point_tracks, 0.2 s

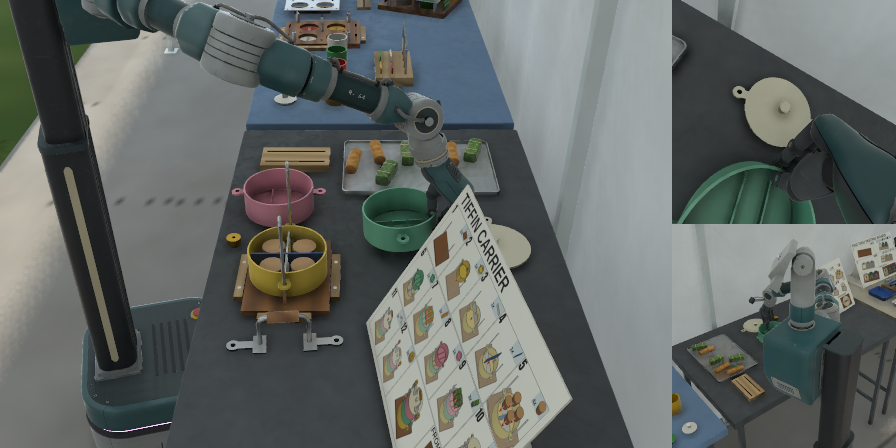R 190 -6 1394, -25 75 62, 93 37 -7, 0, tips 15 37 124, 21 50 125, 4 51 125, -12 47 122, -28 50 110. Base. Camera 867, -1 -82 -58
0: (460.8, 168.1, 1.320)
1: (433.0, 217.6, 1.395)
2: (443.2, 221.6, 1.394)
3: (0.015, 0.037, 0.124)
4: (0.021, 0.050, 0.125)
5: (0.004, 0.051, 0.125)
6: (-0.012, 0.047, 0.122)
7: (-0.028, 0.050, 0.110)
base: (0.000, 0.000, 0.000)

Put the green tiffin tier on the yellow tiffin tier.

0: (456.8, 154.3, 1.277)
1: (427.6, 205.9, 1.352)
2: (438.1, 210.0, 1.351)
3: (0.017, 0.051, 0.119)
4: (0.021, 0.045, 0.123)
5: (0.004, 0.047, 0.123)
6: (-0.012, 0.046, 0.122)
7: (-0.028, 0.049, 0.110)
